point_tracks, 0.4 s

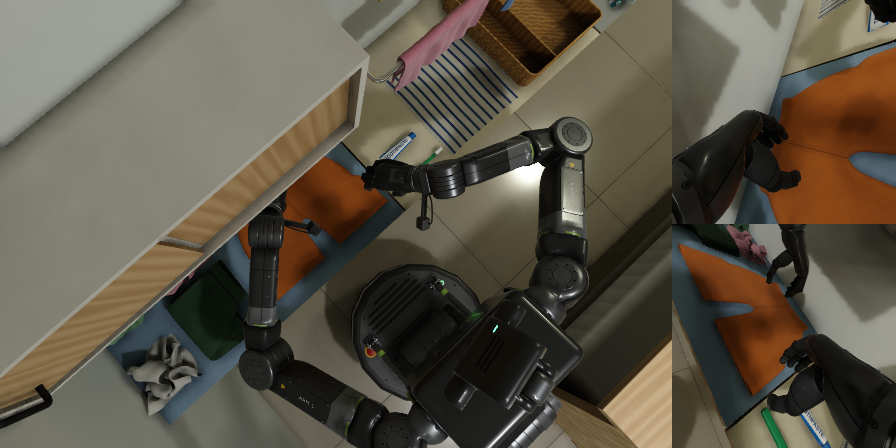R 118 -88 1120, -6 11 99, -96 -27 -3, 52, tips 15 12 124, 21 78 125, 4 80 125, -12 78 122, -27 80 109. L -149 -64 1122, -14 12 98, -8 99 -13, 52, tips 15 -12 124, 21 -78 125, 4 -79 125, -12 -78 122, -27 -80 109. Base. Camera 1179, 0 -12 -99
0: (389.9, 178.7, 1.001)
1: (395.0, 192.2, 1.121)
2: (367.8, 184.5, 1.119)
3: (0.015, 0.012, 0.124)
4: (0.021, 0.078, 0.125)
5: (0.004, 0.080, 0.125)
6: (-0.012, 0.078, 0.122)
7: (-0.027, 0.080, 0.109)
10: (277.2, 189.1, 1.004)
11: (275.4, 211.9, 1.117)
12: (278.1, 184.4, 1.126)
13: (0.015, -0.012, 0.124)
14: (0.021, -0.078, 0.125)
15: (0.004, -0.079, 0.125)
16: (-0.012, -0.078, 0.122)
17: (-0.027, -0.080, 0.109)
base: (0.000, 0.000, 0.000)

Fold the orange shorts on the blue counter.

0: (391.3, 182.1, 1.011)
1: (393.6, 193.6, 1.132)
2: (370.3, 189.7, 1.128)
3: (0.015, 0.019, 0.124)
4: (0.021, 0.073, 0.125)
5: (0.004, 0.076, 0.125)
6: (-0.012, 0.077, 0.122)
7: (-0.027, 0.078, 0.109)
10: (289.7, 163.2, 1.023)
11: (281.8, 184.6, 1.136)
12: (288.6, 162.5, 1.145)
13: (0.015, -0.020, 0.124)
14: (0.021, -0.073, 0.125)
15: (0.004, -0.075, 0.125)
16: (-0.012, -0.077, 0.122)
17: (-0.027, -0.078, 0.109)
